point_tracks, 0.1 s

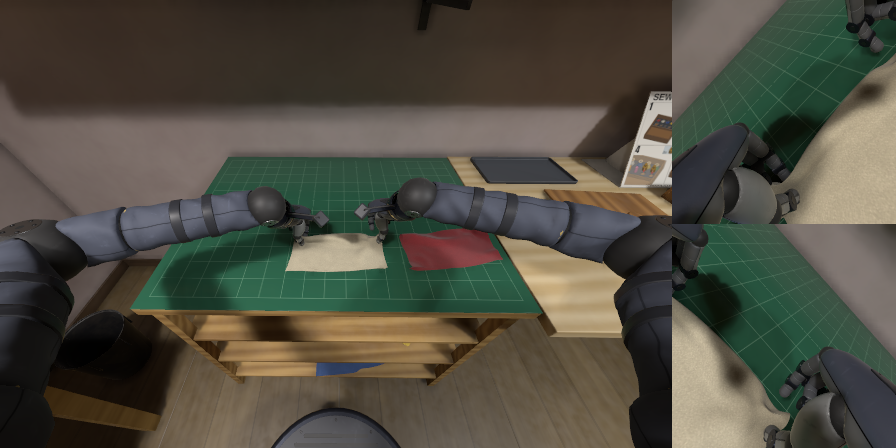R 108 24 646, 0 72 70, -27 -67 69, 19, tips 15 23 124, 15 72 125, 6 43 73, -10 40 65, -22 39 59. L -91 40 650, 0 72 69, -25 67 -70, 0, tips 15 -36 124, 16 -60 125, 6 -43 73, -10 -41 65, -22 -39 58. Base. Head 0 45. Camera 1303, 0 -71 -71
0: (380.8, 196.7, 0.562)
1: (377.8, 237.0, 0.632)
2: (372.2, 226.9, 0.660)
3: (0.015, 0.023, 0.124)
4: (0.015, 0.072, 0.125)
5: (0.006, 0.043, 0.073)
6: (-0.010, 0.040, 0.065)
7: (-0.022, 0.039, 0.059)
10: (297.1, 203.5, 0.567)
11: (300.5, 240.5, 0.643)
12: (303.1, 235.2, 0.657)
13: (0.015, -0.036, 0.124)
14: (0.016, -0.060, 0.125)
15: (0.006, -0.043, 0.073)
16: (-0.010, -0.041, 0.065)
17: (-0.022, -0.039, 0.058)
base: (0.000, 0.000, 0.000)
head: (0.002, 0.787)

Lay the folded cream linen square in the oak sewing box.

0: (381.1, 199.5, 0.566)
1: (378.2, 239.6, 0.635)
2: (372.3, 228.9, 0.664)
3: (0.015, 0.021, 0.125)
4: (0.015, 0.073, 0.126)
7: (-0.021, 0.039, 0.059)
10: (297.2, 204.2, 0.569)
11: (300.4, 241.2, 0.644)
12: (303.1, 235.6, 0.659)
14: (0.016, -0.061, 0.125)
16: (-0.010, -0.041, 0.064)
17: (-0.021, -0.039, 0.058)
head: (0.003, 0.787)
